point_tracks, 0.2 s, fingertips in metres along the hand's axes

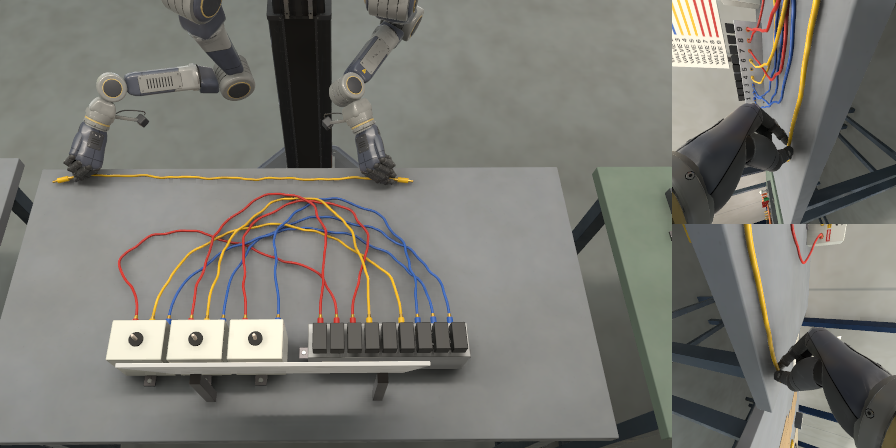R -639 -122 1408, -70 50 50, 24 83 -50, 0, tips 15 38 125, 17 55 127, 6 45 63, -10 43 56, -22 42 51. L 135 -115 1407, 70 50 51, 23 -84 49, 0, tips 15 -38 123, 16 -56 125, 6 -45 63, -10 -43 56, -22 -42 51. Base. Camera 1202, 0 -47 -88
0: (100.1, 146.0, 1.347)
1: (75.9, 170.5, 1.413)
2: (76.0, 176.9, 1.403)
3 thumb: (0.015, 0.038, 0.125)
4 index: (0.017, 0.055, 0.127)
5 middle: (0.006, 0.045, 0.063)
6 ring: (-0.010, 0.043, 0.056)
7 little: (-0.022, 0.042, 0.051)
10: (356.4, 148.9, 1.346)
11: (390.6, 173.0, 1.412)
12: (389.1, 179.5, 1.402)
13 thumb: (0.015, -0.038, 0.123)
14 index: (0.016, -0.056, 0.125)
15 middle: (0.006, -0.045, 0.063)
16 ring: (-0.010, -0.043, 0.056)
17 little: (-0.022, -0.042, 0.051)
base: (0.000, 0.000, 0.000)

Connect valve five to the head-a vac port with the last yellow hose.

0: (103.0, 146.1, 1.344)
1: (78.2, 171.8, 1.407)
2: (78.7, 178.3, 1.397)
3 thumb: (0.016, 0.054, 0.120)
4 index: (0.019, 0.038, 0.120)
6 ring: (-0.010, 0.044, 0.055)
7 little: (-0.021, 0.042, 0.051)
10: (360.3, 150.1, 1.339)
11: (394.4, 175.0, 1.404)
12: (392.7, 181.5, 1.394)
13 thumb: (0.017, -0.048, 0.120)
14 index: (0.018, -0.045, 0.121)
15 middle: (0.006, -0.044, 0.063)
17 little: (-0.021, -0.041, 0.051)
